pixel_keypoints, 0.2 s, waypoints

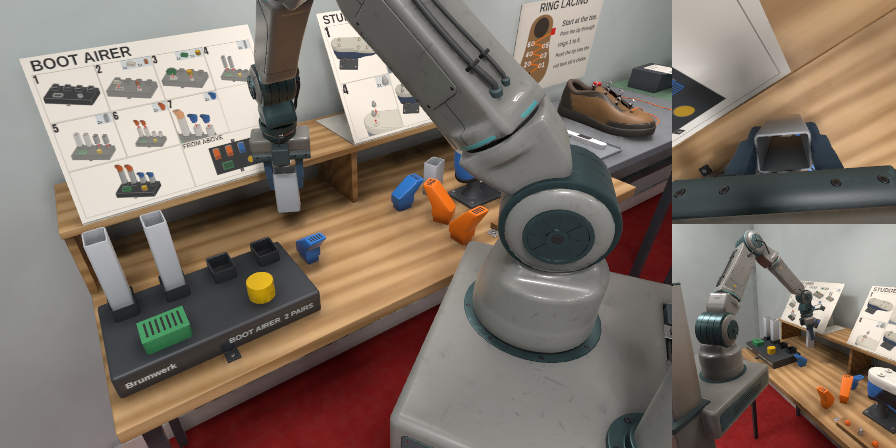R -103 -87 928, 3 70 72, 100 -7 3, 47. Base. Camera 603, -5 -83 -56

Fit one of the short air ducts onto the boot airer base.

R427363467425438474451438465 B500500500
